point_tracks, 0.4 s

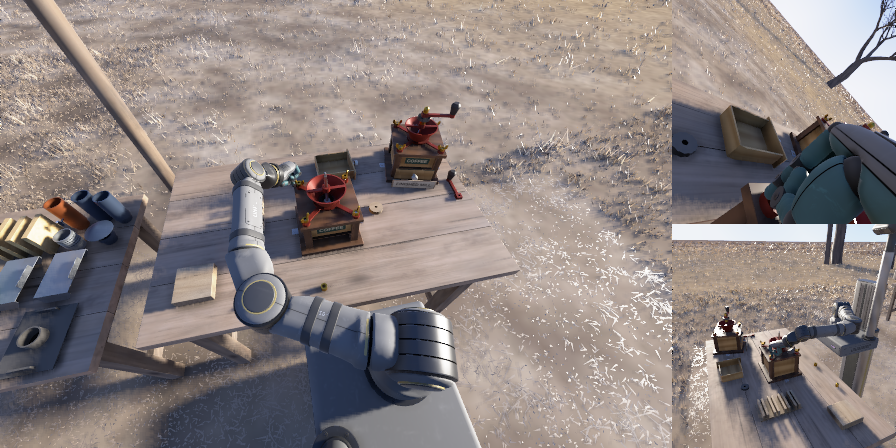R -136 -132 808, 14 39 91, 53 -80 26, 0, tips 18 37 68, 15 38 104, 5 37 62. Base. Head -11 54. Camera 1524, 0 -58 -81
0: (279.3, 157.8, 0.699)
1: (290.3, 183.7, 0.805)
2: (293.9, 178.9, 0.811)
3: (0.018, 0.037, 0.068)
4: (0.015, 0.038, 0.104)
5: (0.005, 0.037, 0.062)
base: (0.000, 0.000, 0.000)
head: (-0.200, 0.948)

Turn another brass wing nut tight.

0: (288.0, 154.1, 0.709)
1: (297.6, 180.2, 0.816)
2: (301.2, 175.4, 0.821)
4: (0.015, 0.039, 0.104)
5: (0.006, 0.037, 0.063)
head: (-0.200, 0.945)
